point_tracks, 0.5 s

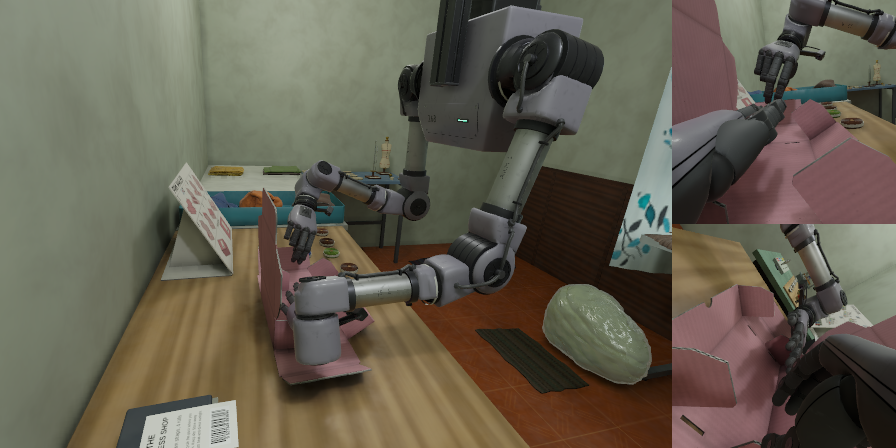R -104 88 936, -36 93 1, 28 11 -95, 26, tips 15 25 124, 22 66 125, 5 66 125, -11 40 62, -27 38 56. L -25 214 778, 24 55 80, 52 63 -58, 30, tips 55 -104 74, 30 -143 97, 5 -153 102, -20 -145 97, -44 -122 85. Base. Camera 1256, 6 -95 -31
0: (311.9, 213.7, 0.936)
1: (294.3, 254.3, 0.958)
2: (297.3, 257.7, 0.914)
3: (0.015, 0.025, 0.124)
4: (0.022, 0.066, 0.125)
5: (0.005, 0.066, 0.125)
6: (-0.011, 0.040, 0.062)
7: (-0.027, 0.038, 0.056)
10: (307.3, 299.7, 0.681)
11: (329.6, 329.1, 0.763)
12: (318.4, 311.4, 0.792)
13: (0.055, -0.104, 0.074)
14: (0.030, -0.143, 0.097)
15: (0.005, -0.153, 0.102)
16: (-0.020, -0.145, 0.097)
17: (-0.044, -0.122, 0.085)
base: (0.000, 0.000, 0.000)

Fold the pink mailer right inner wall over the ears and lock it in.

0: (326.7, 214.8, 0.955)
1: (315.8, 256.1, 0.985)
2: (320.1, 259.9, 0.937)
3: (0.015, 0.024, 0.124)
4: (0.022, 0.069, 0.125)
5: (0.005, 0.069, 0.125)
6: (-0.011, 0.040, 0.066)
7: (-0.027, 0.038, 0.059)
10: (306.6, 305.8, 0.686)
11: (332.3, 331.3, 0.769)
12: (320.6, 313.9, 0.797)
15: (0.005, -0.153, 0.101)
16: (-0.020, -0.144, 0.098)
17: (-0.045, -0.122, 0.085)
